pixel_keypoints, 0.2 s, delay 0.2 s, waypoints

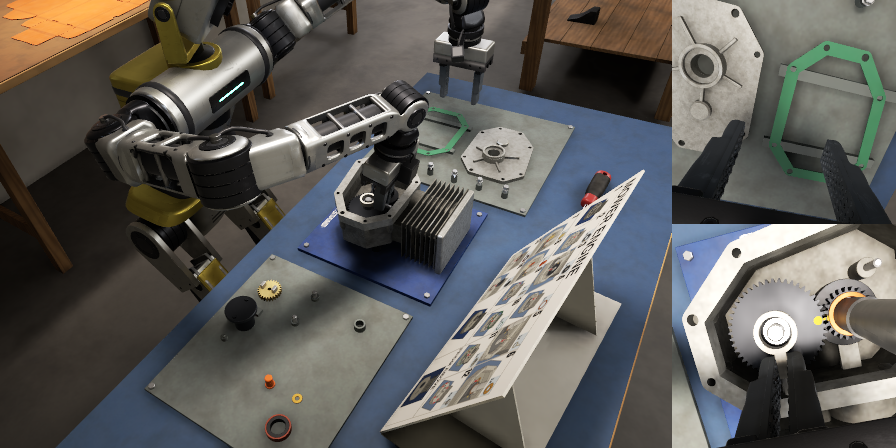R 82 -42 986, -9 65 75, 54 -61 59, 8. L 264 -278 1174, 7 73 68, -84 -32 43, 60. Base. Camera 1577, -7 -73 -68

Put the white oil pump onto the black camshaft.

R556398509542476511547466506 L626226500604299500639312500 B500500500
